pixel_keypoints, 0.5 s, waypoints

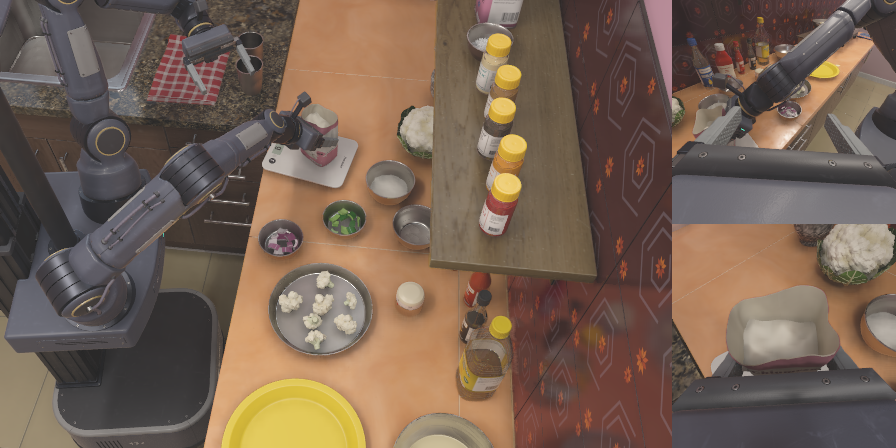R -41 -232 1720, 53 -8 85, 72 58 -39, 85. L -250 -332 1566, 48 85 -20, -86 42 -27, 110. Camera 1374, 2 -58 -81

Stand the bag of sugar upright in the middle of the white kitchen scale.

R455361502469348501497379502 L368220500365298500416267500
